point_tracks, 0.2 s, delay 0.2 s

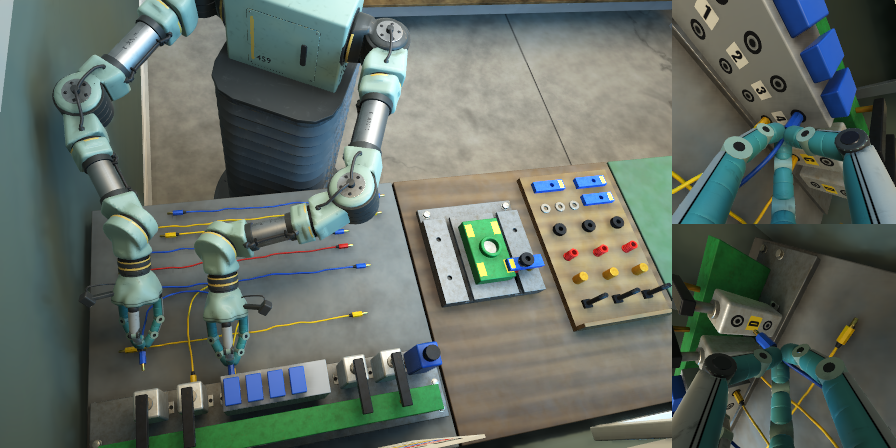R -392 234 984, -3 96 29, -15 -29 95, 1, tips 0 -10 145, 8 0 149, -8 0 149. L -215 274 992, 5 98 18, 20 17 -97, 0, tips 0 8 141, 5 -4 149, -6 -5 149. Base. Camera 1134, 13 -42 -90
0: (135.5, 284.3, 0.950)
1: (139.6, 341.8, 0.974)
2: (142.0, 336.4, 0.994)
3: (0.000, -0.010, 0.145)
4: (0.008, 0.000, 0.149)
5: (-0.008, 0.000, 0.149)
10: (224.2, 301.3, 0.970)
11: (229.6, 359.6, 0.982)
12: (229.7, 355.3, 1.002)
13: (0.000, 0.008, 0.141)
14: (0.005, -0.004, 0.149)
15: (-0.006, -0.005, 0.149)
base: (0.000, 0.000, 0.000)

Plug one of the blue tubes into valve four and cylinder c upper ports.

0: (135.6, 285.7, 0.950)
1: (139.7, 343.0, 0.974)
2: (141.9, 337.8, 0.994)
3: (0.000, -0.008, 0.144)
4: (-0.006, -0.004, 0.142)
5: (0.005, -0.003, 0.141)
10: (223.7, 299.4, 0.977)
11: (229.6, 359.2, 0.980)
12: (229.7, 351.7, 1.016)
13: (0.000, 0.005, 0.140)
14: (-0.019, 0.011, 0.131)
15: (0.018, 0.011, 0.131)
